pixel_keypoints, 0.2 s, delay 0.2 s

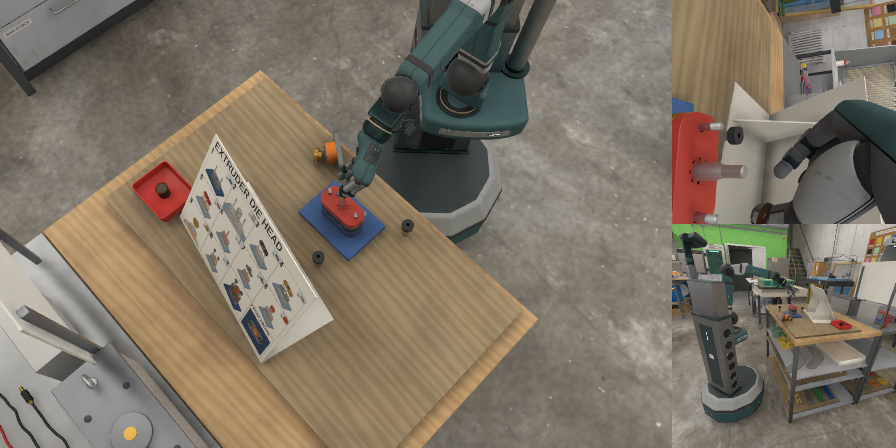R 12 -89 1286, -59 35 72, -7 87 -48, 16, tips 16 25 124, 16 68 126, 6 44 74. Base. Camera 2137, 1 -39 -92

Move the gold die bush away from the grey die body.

R530400493504420505500449499t500489500i500511500m500500500 B500500500
